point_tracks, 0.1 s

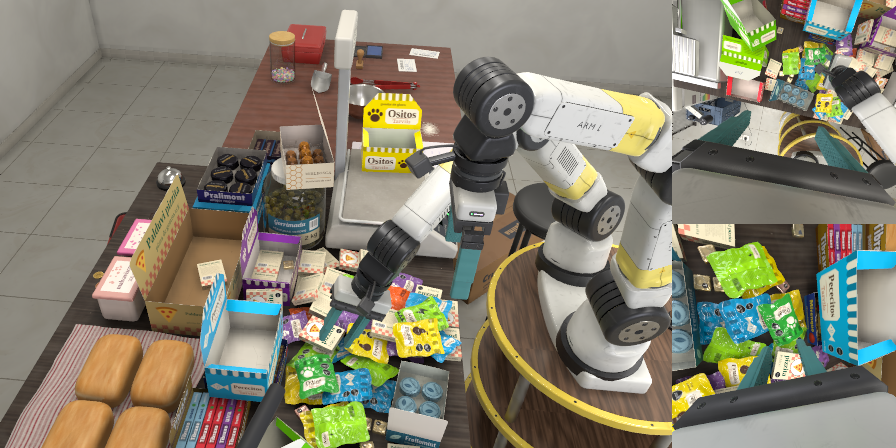R 1 231 1208, -40 73 55, -92 -31 -24, 44. L 176 53 856, -3 78 63, 9 -62 78, 110. Camera 1046, 3 -78 -63
0: (359.7, 297.0, 1.141)
1: (349.4, 339.8, 1.216)
2: (320.9, 331.6, 1.200)
10: (470.6, 192.9, 0.780)
11: (453.2, 231.3, 0.906)
12: (459.4, 291.6, 0.805)

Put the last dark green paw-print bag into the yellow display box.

0: (364.9, 306.0, 1.148)
1: (351.6, 347.2, 1.223)
2: (323.3, 339.6, 1.202)
10: (470.7, 192.8, 0.780)
11: (453.2, 231.3, 0.906)
12: (459.4, 291.5, 0.805)
